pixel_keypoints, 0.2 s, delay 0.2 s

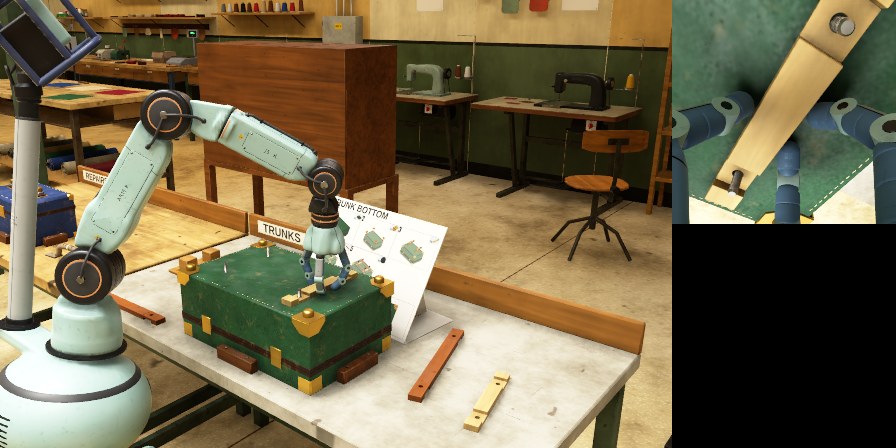R -29 139 1495, -3 93 35, 75 26 -61, 38, tips 0 -33 147, 20 16 144, -18 15 144. Base. Camera 774, -1 -95 -31

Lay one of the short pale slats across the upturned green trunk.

R488515499472580506502599492t500490499i518506503m475508502 B500500500
